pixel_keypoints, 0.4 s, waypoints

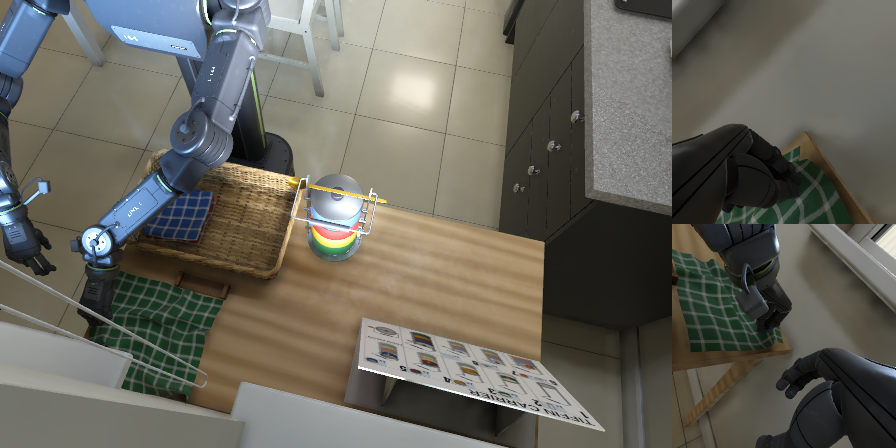R -648 75 1018, -2 48 88, 33 83 -44, 45, tips 12 10 104, 20 68 105, 5 68 106, -8 34 55, -18 33 50. L -529 209 1016, -9 63 77, 21 -74 64, 0, tips 13 -37 105, 20 -43 105, 5 -42 106, -9 -36 49, -18 -35 44. Base. Camera 1069, 4 -42 -91

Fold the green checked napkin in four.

R182512500213532499214565502t500500500i500500500m500498500r500500500l501500500 L261593486282625493275641490t500503500i500498500m500497500r500501505l500501505 B500499500
